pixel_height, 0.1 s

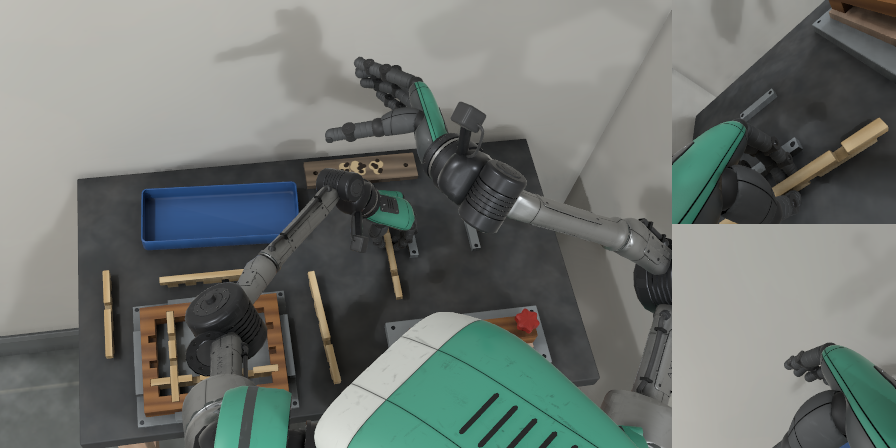R 72 851 659, -92 25 29, 31 7 95, 96, tips 15 -12 123, 21 106 124, 4 106 125, -13 107 122, -28 104 102. L 193 1438 786, 0 100 0, -99 0 -14, 12, tips 15 -32 124, 24 -59 125, 7 -60 125, -10 -40 66, -21 -39 60. Base. Camera 1459, 6 87 50, 100 -6 0

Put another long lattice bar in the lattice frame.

R349099608 L390238034500500500492t500496500i500505500m500505500r500500500l500500500
